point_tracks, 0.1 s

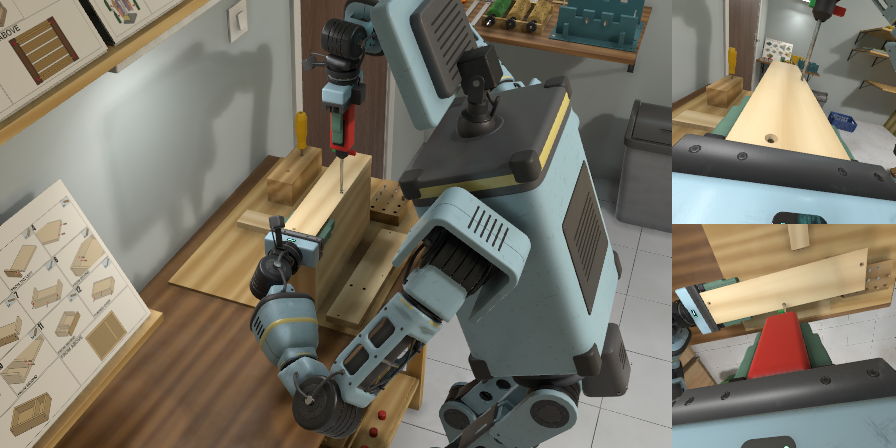R 13 -194 1841, -1 81 58, 37 -53 76, 42. L -51 -5 1874, 37 -54 76, 93 22 -30, 75. Base. Camera 1281, 0 -81 -58
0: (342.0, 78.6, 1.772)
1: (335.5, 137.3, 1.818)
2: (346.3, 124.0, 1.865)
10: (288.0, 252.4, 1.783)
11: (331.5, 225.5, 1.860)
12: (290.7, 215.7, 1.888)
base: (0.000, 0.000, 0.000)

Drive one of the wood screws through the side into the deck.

0: (340.5, 85.8, 1.782)
1: (335.3, 143.0, 1.832)
2: (344.6, 131.7, 1.871)
10: (288.0, 252.6, 1.783)
11: (328.9, 225.0, 1.862)
12: (292.2, 216.4, 1.886)
